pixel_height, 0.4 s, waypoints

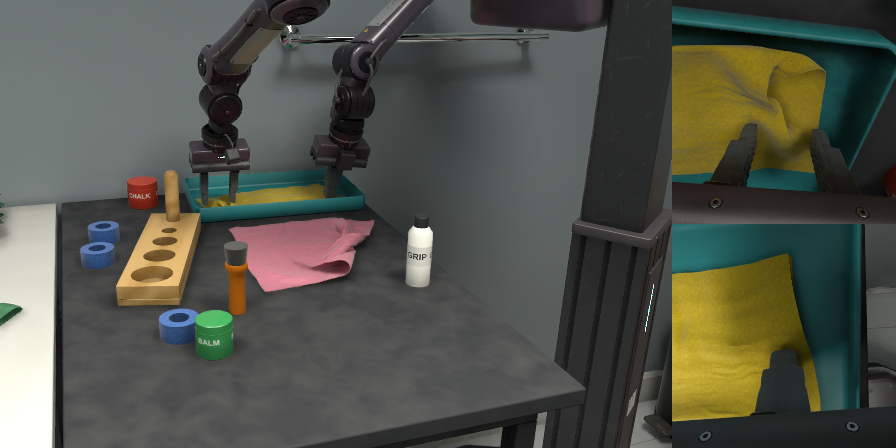R -3 466 1462, -22 96 20, 93 14 35, 0. L -225 462 1394, -9 96 25, -95 0 -32, 44. Base. Camera 487, 1 35 94, 100 -2 0

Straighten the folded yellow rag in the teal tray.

R329191019500500500501 L216197022501500500471 B500500500
